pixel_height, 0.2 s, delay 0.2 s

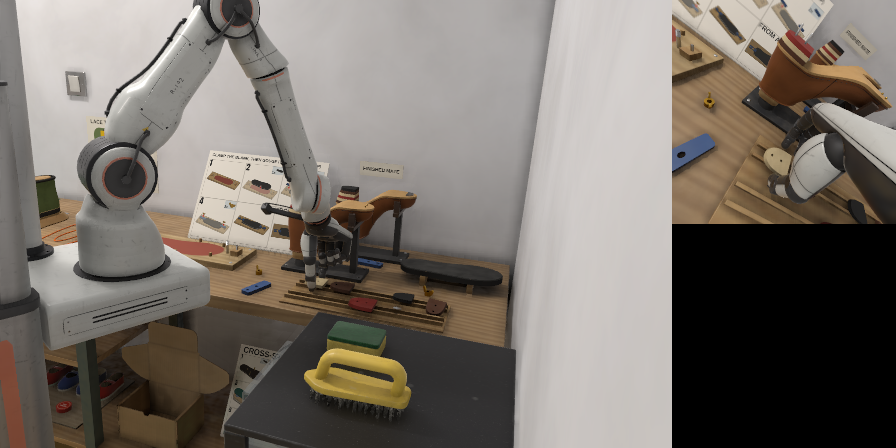R -21 545 1319, 0 100 0, 31 0 95, 34, tips 21 28 176, 22 105 178, 9 62 105, -14 57 94, -30 55 85. Base. Camera 577, 1 29 96, 100 -5 0

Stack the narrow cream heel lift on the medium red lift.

R317279027500500500498t500503500i500499500m499500500r500500500l500500500
